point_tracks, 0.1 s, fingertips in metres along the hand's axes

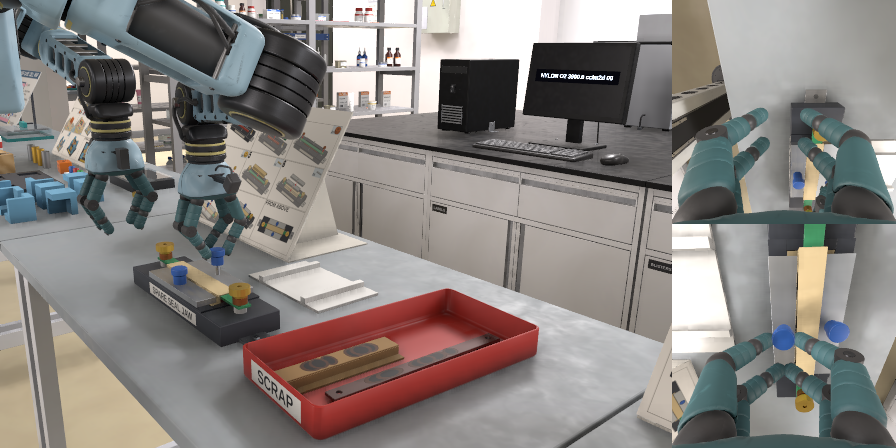R -194 34 991, 0 96 27, -79 16 -59, 18, tips 18 -17 131, 19 17 131, -19 7 127, -19 -6 127. L -349 -5 1029, 0 96 27, 79 -16 59, 33, tips 19 25 131, 19 -24 131, -19 -24 131, -19 24 131. Base. Camera 1232, 0 -96 -27
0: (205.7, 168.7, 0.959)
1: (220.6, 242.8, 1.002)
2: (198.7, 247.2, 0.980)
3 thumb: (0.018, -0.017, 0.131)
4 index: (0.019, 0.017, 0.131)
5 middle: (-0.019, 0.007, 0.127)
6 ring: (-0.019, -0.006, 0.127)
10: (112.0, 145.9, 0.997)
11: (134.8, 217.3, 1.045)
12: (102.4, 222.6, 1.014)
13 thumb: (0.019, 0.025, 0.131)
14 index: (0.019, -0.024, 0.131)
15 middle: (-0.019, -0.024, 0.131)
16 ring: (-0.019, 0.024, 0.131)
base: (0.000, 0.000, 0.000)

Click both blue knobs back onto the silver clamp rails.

0: (206.3, 170.9, 0.961)
1: (216.9, 245.6, 1.000)
2: (203.5, 248.3, 0.986)
3 thumb: (0.018, -0.006, 0.127)
4 index: (0.019, 0.001, 0.125)
5 middle: (-0.019, 0.002, 0.125)
6 ring: (-0.019, -0.001, 0.125)
10: (112.2, 145.9, 0.996)
11: (134.9, 217.4, 1.045)
12: (102.4, 222.6, 1.014)
13 thumb: (0.019, 0.024, 0.131)
